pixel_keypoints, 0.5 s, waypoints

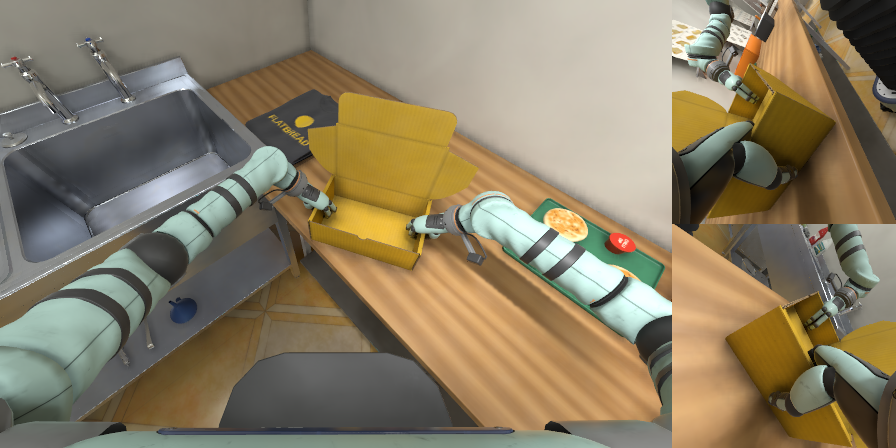R 211 31 679, 8 34 94, -95 -25 17, 4, tips 12 30 104, 17 47 105, 4 47 105. L -40 -30 729, 8 35 93, -95 -25 17, 5, tips 12 -34 104, 18 -51 105, 3 -52 104. Base. Head 0 52. Camera 1426, 0 -56 -83

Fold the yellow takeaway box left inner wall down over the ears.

R593491501587520500575515502t500497500i500503500m500503500 L477452500479480501490485499t500503500i500497500m500498500 B500500500
